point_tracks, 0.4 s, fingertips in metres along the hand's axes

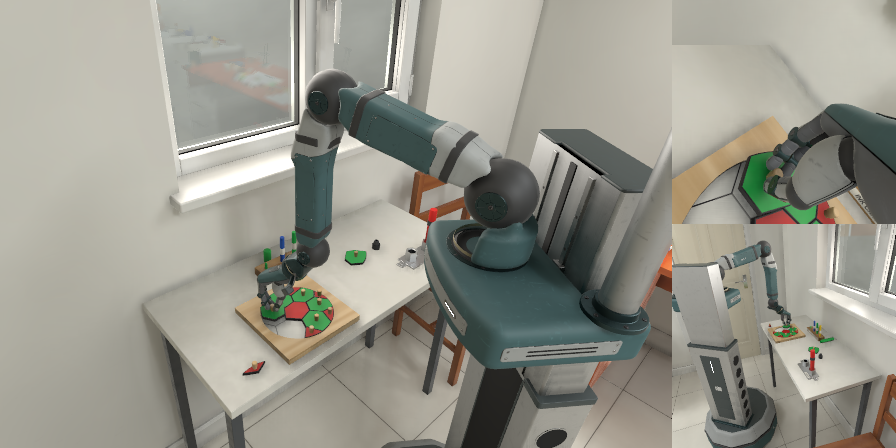R -163 209 1185, -4 86 51, -84 -31 45, 5, tips 15 36 124, 24 56 125, 6 57 125. Base. Camera 859, 4 -85 -52
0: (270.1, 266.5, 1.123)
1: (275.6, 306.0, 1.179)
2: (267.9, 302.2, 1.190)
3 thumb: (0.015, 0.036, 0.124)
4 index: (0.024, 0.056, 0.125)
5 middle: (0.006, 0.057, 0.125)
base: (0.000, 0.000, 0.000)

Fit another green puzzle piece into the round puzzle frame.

0: (271.4, 270.5, 1.126)
1: (275.0, 308.8, 1.185)
2: (269.0, 305.7, 1.194)
3 thumb: (0.015, 0.039, 0.124)
4 index: (0.023, 0.055, 0.125)
5 middle: (0.006, 0.055, 0.124)
